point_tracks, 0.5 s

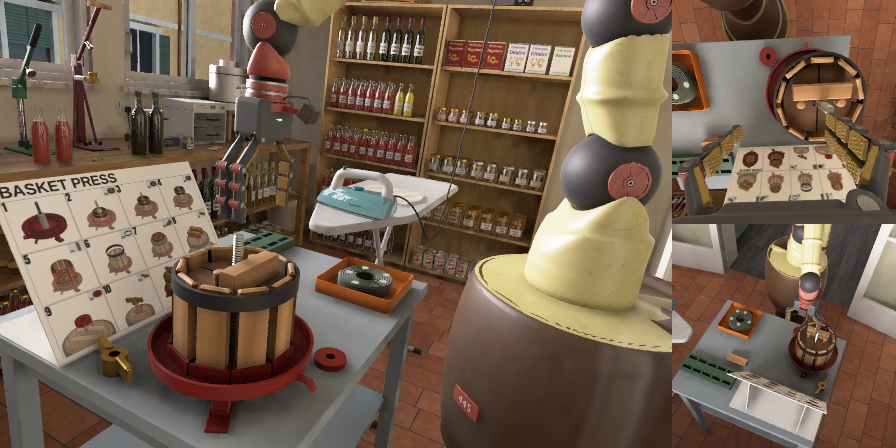R -128 -23 728, -12 95 28, -44 20 -87, 124. Base. Camera 460, 11 -95 -29
0: (262.9, 136.1, 0.694)
1: (281.8, 202.1, 0.791)
2: (229.3, 217.7, 0.665)
base: (0.000, 0.000, 0.000)

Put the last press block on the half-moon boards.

0: (266.1, 154.4, 0.842)
1: (282.5, 207.8, 0.939)
2: (239.2, 222.0, 0.814)
